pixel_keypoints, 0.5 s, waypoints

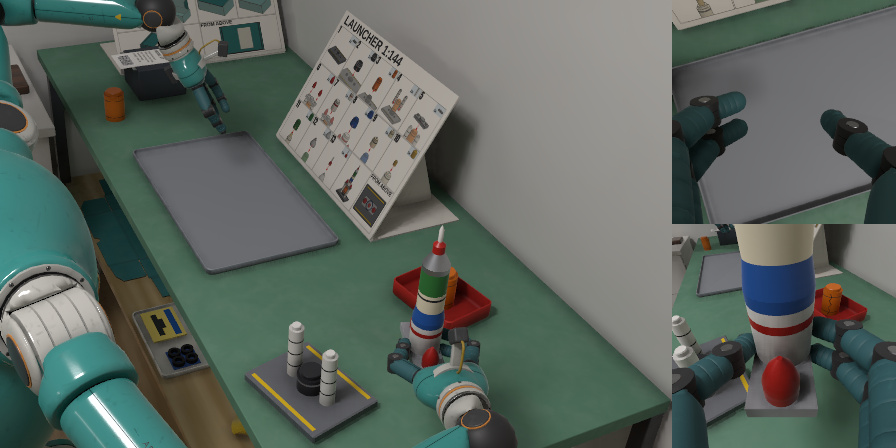R 119 160 1243, -18 -33 93, 98 -5 17, 36, tips 0 -28 145, 12 26 146, -12 25 146. L -221 -203 1785, 41 72 55, 13 55 -82, 56, tips 0 37 146, 12 -36 147, -12 -36 147. Base. Camera 1742, 6 -83 -55

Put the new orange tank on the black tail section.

R615747500573680501604677499t500513496i500489497m500491497 L289211557319299557318273557t500500500i500500500m500500500 B500500500
